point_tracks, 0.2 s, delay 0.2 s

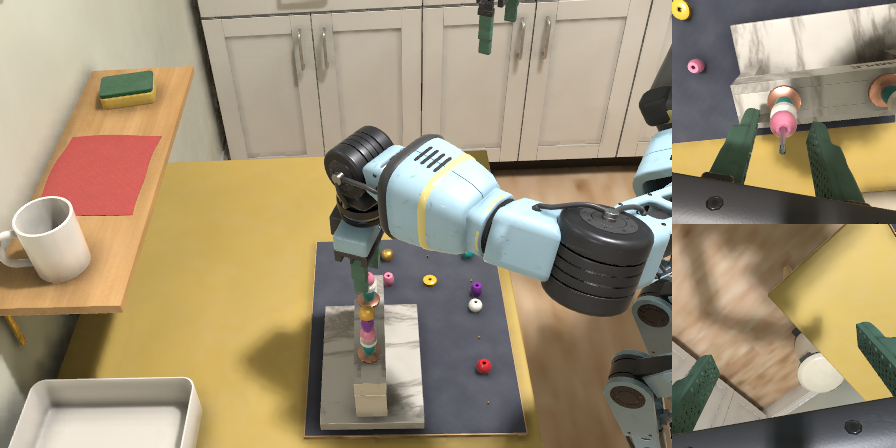R 282 -337 1312, 7 72 69, -50 62 -60, 110. L 45 70 1092, 6 71 70, -37 67 -65, 39. Camera 974, -7 -72 -69
0: (502.9, -37.0, 1.230)
1: (510.6, 12.3, 1.351)
2: (483.0, 47.2, 1.273)
10: (362.7, 211.1, 1.008)
11: (358.9, 285.8, 1.072)
12: (372.7, 256.9, 1.111)

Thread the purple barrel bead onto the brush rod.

0: (503.2, -37.1, 1.230)
1: (510.8, 12.2, 1.351)
2: (483.3, 47.0, 1.273)
10: (378.8, 173.9, 0.978)
11: (369.5, 251.7, 1.045)
12: (392.1, 226.2, 1.078)
